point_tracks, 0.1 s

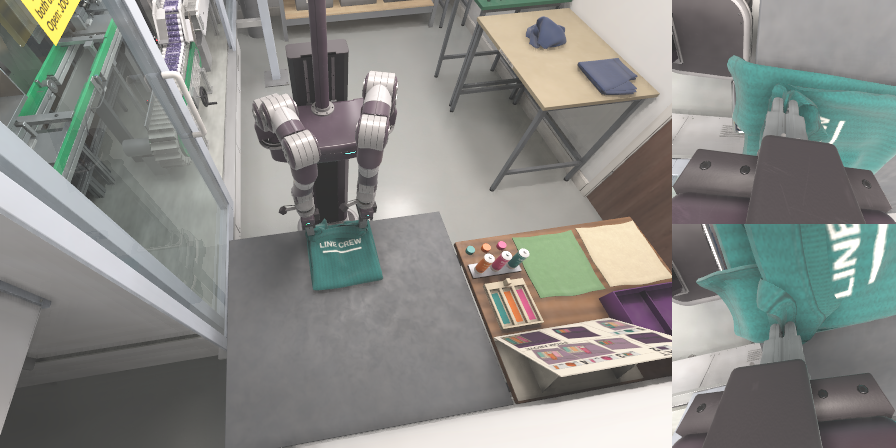R -103 29 1305, 7 62 78, 16 77 -62, 4. L 108 0 1320, -1 63 77, 16 77 -62, 4. Base. Camera 1302, -1 -52 -85
0: (305.4, 210.8, 1.211)
1: (309.3, 227.9, 1.312)
2: (309.9, 232.5, 1.297)
10: (363.8, 203.0, 1.228)
11: (362.0, 225.2, 1.313)
12: (360.8, 220.7, 1.328)
base: (0.000, 0.000, 0.000)

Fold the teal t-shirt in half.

0: (305.3, 210.7, 1.212)
1: (309.3, 228.2, 1.312)
2: (309.8, 232.1, 1.299)
10: (363.7, 203.0, 1.230)
11: (361.9, 224.9, 1.317)
12: (360.8, 221.2, 1.329)
